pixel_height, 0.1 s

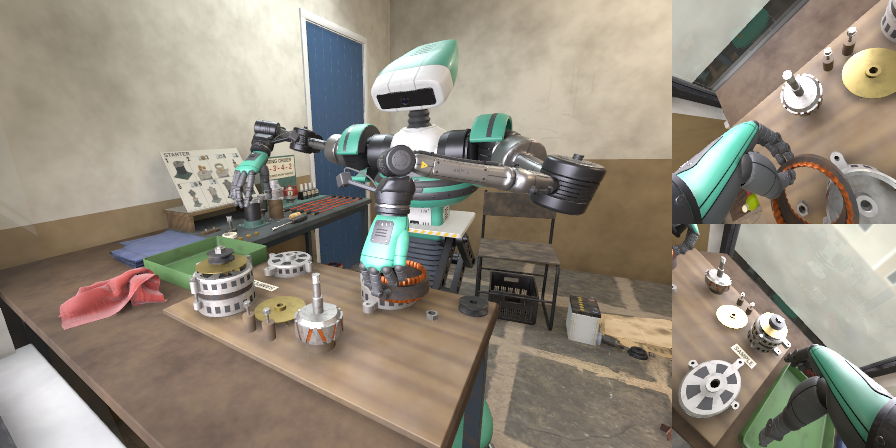R -233 154 908, 0 100 1, -38 0 -92, 96, tips 15 -12 123, 21 106 124, 4 106 125, -13 107 122, -28 104 102. L 81 260 539, 26 89 37, 51 -45 73, 11, tips 15 -33 124, 24 -57 125, 7 -60 125, -10 -43 56, -22 -42 51. Base. Camera 371, -1 25 97, 100 5 0

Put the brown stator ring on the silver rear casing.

R257198218500500500500 L379273117501520500489t502474489i497511496m499515492r500500500l500500500 B500500500
